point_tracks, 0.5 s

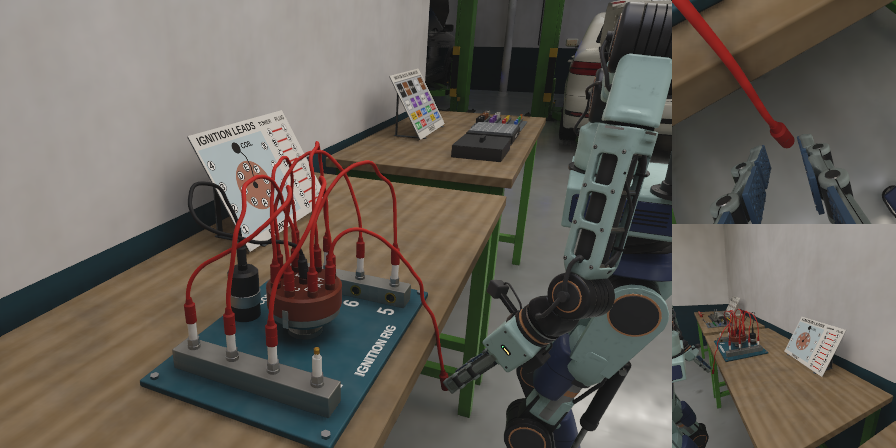R 221 269 929, -44 60 67, 67 -27 69, 30. Base. Camera 1328, 0 -93 -36
0: (505.2, 345.1, 0.849)
1: (453.2, 382.3, 0.912)
2: (467.6, 369.2, 0.946)
base: (0.000, 0.000, 0.000)

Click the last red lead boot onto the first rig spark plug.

0: (494.9, 347.8, 0.866)
1: (444.1, 384.3, 0.927)
2: (458.3, 371.3, 0.962)
